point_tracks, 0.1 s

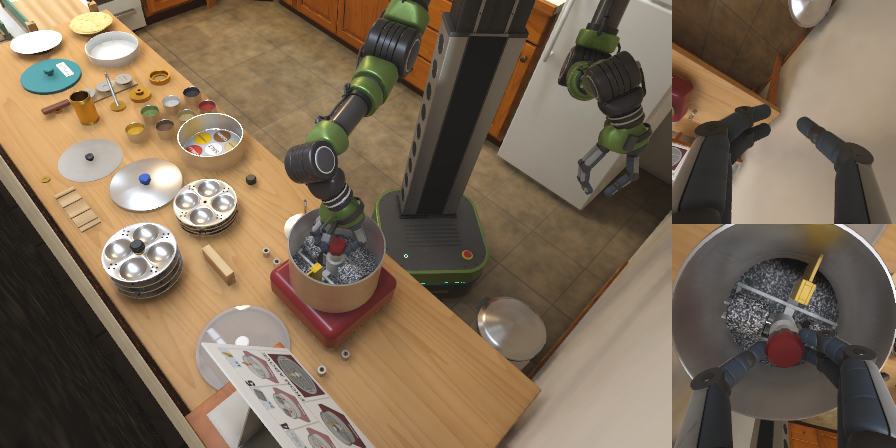R 2 47 1026, -9 61 78, -94 -30 13, 34, tips 0 -27 146, 12 24 146, -12 25 147. L 565 -79 1016, -14 83 54, 97 22 -8, 28, tips 0 23 146, 12 -23 147, -12 -22 146. Base. Camera 1064, 5 -61 -79
0: (341.4, 209.3, 0.932)
1: (347.9, 248.4, 1.023)
2: (324.4, 240.8, 1.030)
3: (0.000, -0.027, 0.146)
4: (0.012, 0.024, 0.146)
5: (-0.012, 0.025, 0.147)
10: (624.3, 134.1, 0.952)
11: (609.7, 188.7, 1.014)
12: (586.9, 184.0, 1.018)
13: (0.000, 0.023, 0.146)
14: (0.012, -0.023, 0.147)
15: (-0.012, -0.022, 0.146)
base: (0.000, 0.000, 0.000)

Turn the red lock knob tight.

0: (339.6, 209.9, 0.931)
1: (341.3, 251.2, 1.016)
2: (331.5, 238.5, 1.035)
3: (0.000, -0.018, 0.143)
4: (0.012, 0.019, 0.145)
5: (-0.012, 0.019, 0.145)
10: (624.3, 134.0, 0.952)
11: (609.7, 188.6, 1.014)
12: (587.0, 183.9, 1.018)
14: (0.012, -0.022, 0.147)
